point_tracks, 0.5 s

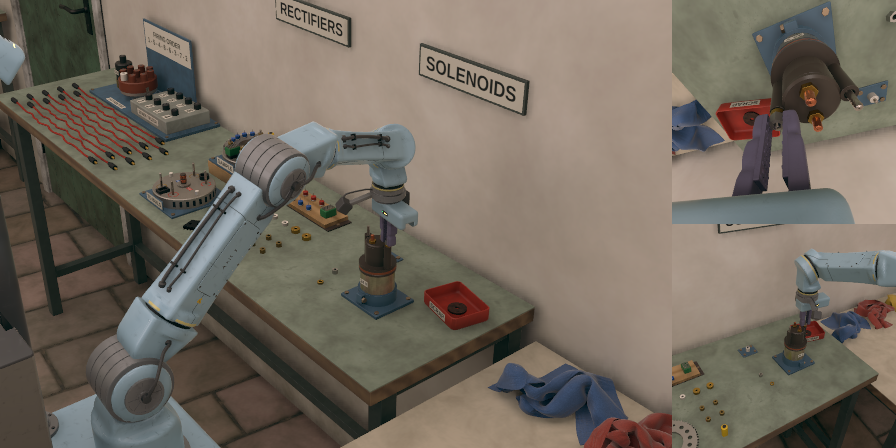R 101 25 1857, 0 88 48, -51 -41 75, 11. Camera 1080, -1 -88 -48
0: (387.0, 181.4, 1.800)
1: (390.0, 238.7, 1.846)
2: (381.4, 232.2, 1.869)

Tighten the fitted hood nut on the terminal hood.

0: (389.4, 181.3, 1.801)
1: (385.8, 237.4, 1.850)
2: (390.6, 233.1, 1.866)
